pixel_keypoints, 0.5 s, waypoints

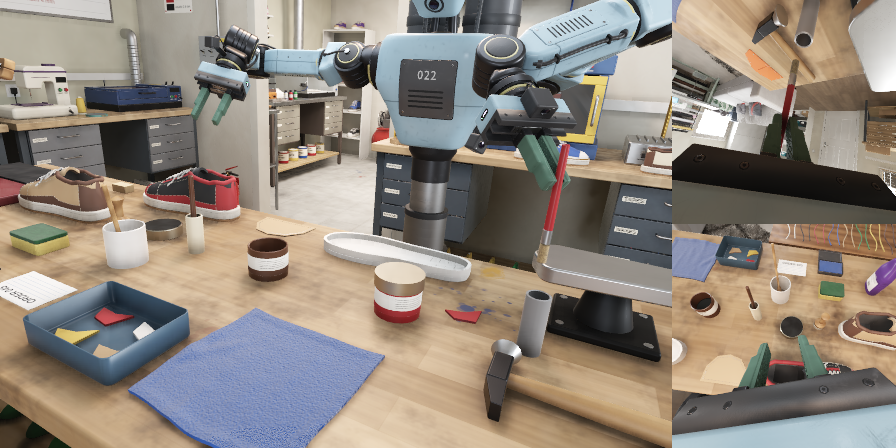R -289 -241 994, -30 89 -33, -95 -28 11, 40. L 265 -56 546, 13 84 -53, 97 -1 23, 9. Camera 359, 3 -94 -33

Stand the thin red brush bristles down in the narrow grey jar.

R391275500 L690341485734446479720446483
